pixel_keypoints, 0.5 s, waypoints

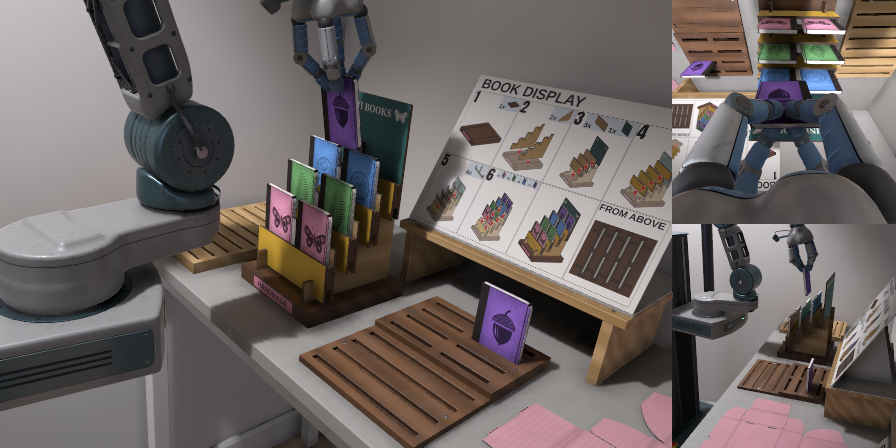R 3 -223 882, 14 85 51, 9 -52 85, 11, tips 0 -14 156, 15 0 157, 0 16 157, -16 0 156. Base. Camera 492, 8 -93 -36

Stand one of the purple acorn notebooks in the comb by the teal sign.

R480182599494292605495285592t500510494i483500491m500483490r516500491 B500500500
